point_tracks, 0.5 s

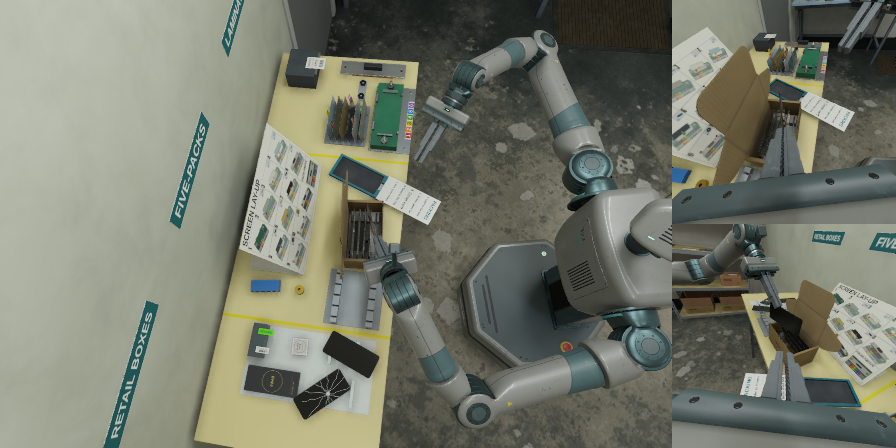R 246 -194 1256, -48 84 27, -81 -54 25, 6. L 120 50 1211, -12 -42 90, 97 -25 1, 2. Base. Camera 1360, -7 -34 -94
0: (440.8, 120.1, 1.224)
1: (422.5, 159.2, 1.253)
2: (414.9, 154.8, 1.260)
10: (386.9, 261.9, 1.103)
11: (381.2, 239.5, 1.211)
12: (373.6, 241.5, 1.211)
base: (0.000, 0.000, 0.000)

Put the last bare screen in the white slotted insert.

0: (440.9, 120.2, 1.224)
1: (422.9, 159.4, 1.253)
2: (414.7, 154.7, 1.260)
10: (373.9, 254.4, 1.127)
11: (377.7, 233.3, 1.234)
12: (370.7, 233.2, 1.235)
